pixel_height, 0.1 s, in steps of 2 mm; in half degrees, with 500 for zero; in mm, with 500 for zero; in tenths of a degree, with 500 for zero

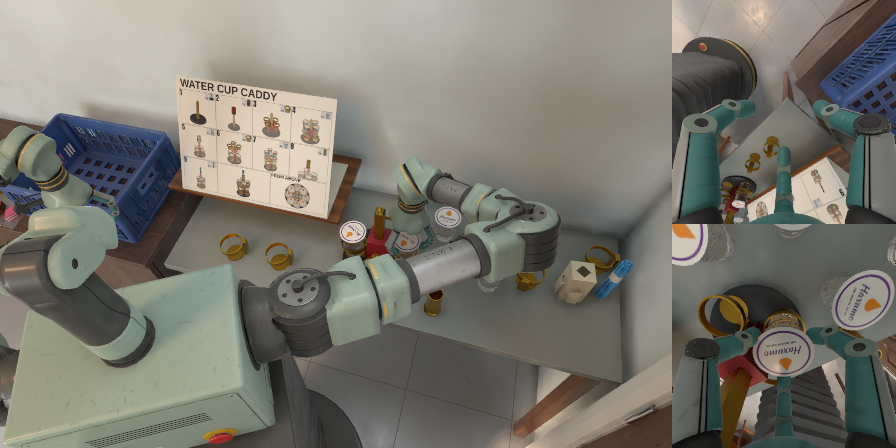R 107 957 614, -1 100 0, 18 0 -98, 58, tips 0 -37 146, 32 18 146, -32 19 146. L -620 819 605, 0 100 0, -82 0 57, 73, tips 0 45 147, 38 -22 146, -39 -22 147. Base. Camera 1859, -6 82 57, 100 7 0

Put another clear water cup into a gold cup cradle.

R406243444500500500485t500521493i475483489m526484489 L092223520500500500501t500500500i500500500m500500500
